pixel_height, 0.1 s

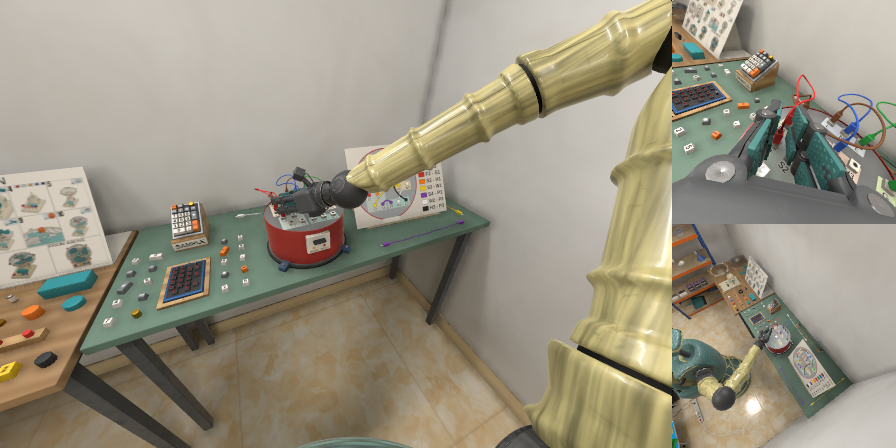R -151 311 567, -78 41 47, 51 0 86, 17. Base. Head -18 34. Camera 495, 0 56 83, 100 0 0

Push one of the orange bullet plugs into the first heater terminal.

R291200203500500499500 B500500500
